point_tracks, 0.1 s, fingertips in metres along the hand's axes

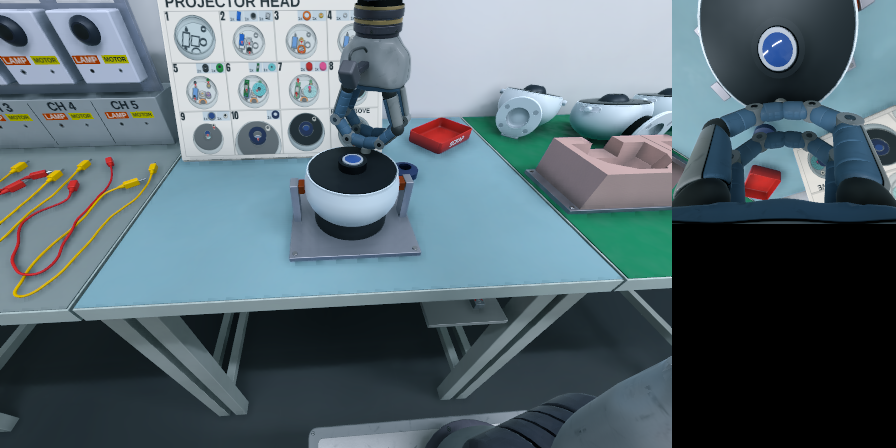R 53 -131 439, 1 71 70, -90 -31 32, 0, tips 18 -5 129, 18 5 129, -18 5 129, -18 -5 129. Base. Head -4 43. Camera 1071, 0 -73 -68
0: (374.0, 59.1, 0.354)
1: (372.9, 144.0, 0.436)
2: (361.5, 141.5, 0.442)
3 thumb: (0.018, -0.005, 0.129)
4 index: (0.018, 0.005, 0.129)
5 middle: (-0.018, 0.005, 0.129)
6 ring: (-0.018, -0.005, 0.129)
base: (0.000, 0.000, 0.000)
head: (-0.068, 0.752)

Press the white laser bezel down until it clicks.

0: (374.0, 60.5, 0.355)
1: (373.1, 144.9, 0.437)
2: (361.7, 142.3, 0.443)
3 thumb: (0.018, 0.012, 0.116)
4 index: (0.018, -0.022, 0.108)
5 middle: (-0.018, -0.020, 0.107)
6 ring: (-0.018, 0.020, 0.108)
head: (-0.070, 0.752)
